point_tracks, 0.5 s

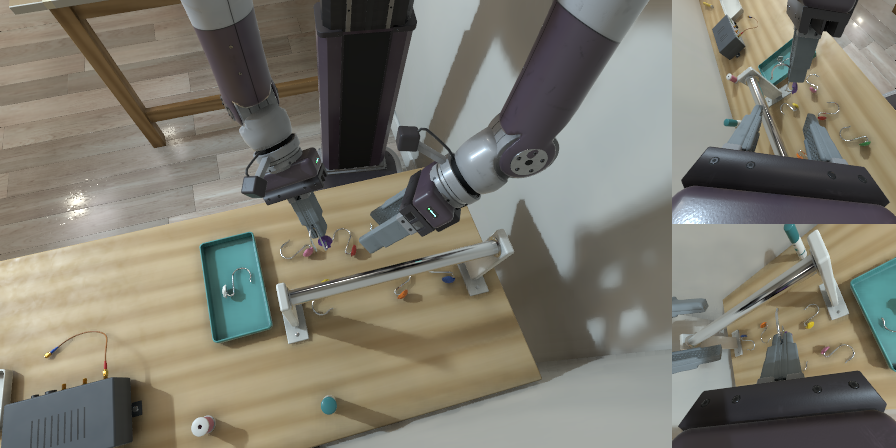R -31 5 612, 38 79 47, -91 26 31, 2. L 61 7 559, -67 45 59, 31 -56 77, 58. Camera 1557, 1 -39 -92
0: (283.3, 162.2, 0.556)
1: (322.4, 224.4, 0.609)
2: (310.3, 227.8, 0.616)
10: (443.3, 187.0, 0.488)
11: (381.3, 213.6, 0.589)
12: (369.4, 243.3, 0.529)

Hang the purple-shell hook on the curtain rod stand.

0: (289.1, 176.2, 0.562)
1: (321.9, 242.2, 0.607)
2: (310.3, 246.6, 0.606)
10: (514.5, 186.0, 0.444)
11: (434.0, 214.6, 0.555)
12: (437.1, 267.8, 0.465)
